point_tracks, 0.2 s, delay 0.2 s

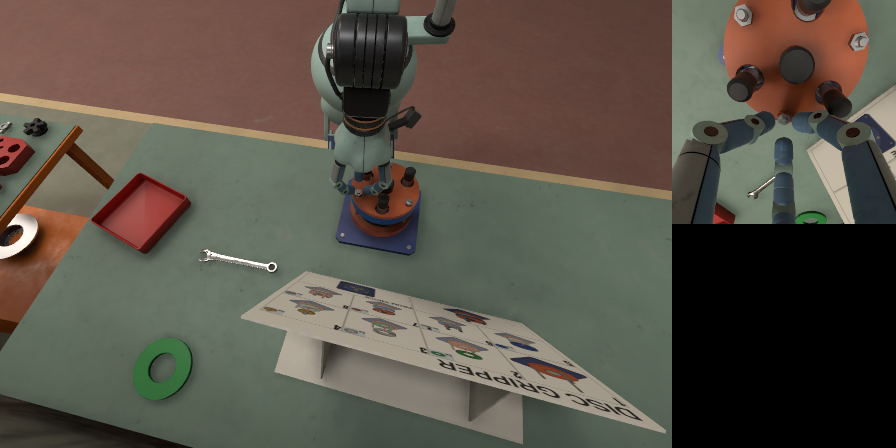R 43 -73 572, 2 47 88, -2 88 -47, 19, tips 0 -18 147, 15 9 146, -15 8 146. Base. Camera 614, -2 -48 -88
0: (362.1, 135.8, 0.467)
1: (358.3, 174.4, 0.582)
2: (358.7, 192.0, 0.563)
3: (0.000, -0.018, 0.147)
4: (0.015, 0.009, 0.146)
5: (-0.015, 0.008, 0.146)
base: (0.000, 0.000, 0.000)

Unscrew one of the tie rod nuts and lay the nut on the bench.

0: (361.0, 145.0, 0.484)
1: (361.7, 181.9, 0.597)
2: (353.7, 196.9, 0.582)
3: (0.000, -0.015, 0.147)
4: (0.013, 0.007, 0.146)
5: (-0.013, 0.007, 0.146)
